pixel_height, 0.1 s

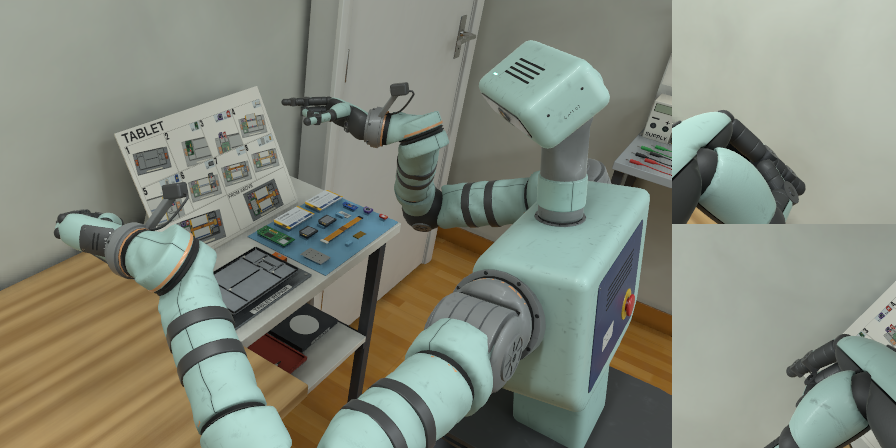R -23 399 1002, -92 -4 -40, -40 7 91, 60, tips 13 -11 103, 13 88 104, 5 36 62. L -283 467 744, -31 31 90, 95 14 28, 0, tips 18 -37 67, 15 -39 104, 5 -37 62. Base. Camera 814, 5 52 86, 100 -10 0

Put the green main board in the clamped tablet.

R297110415500500500501t500500500i500501500m500500500 L080195352500517530500t500500500i499499500m500501500 B500500500
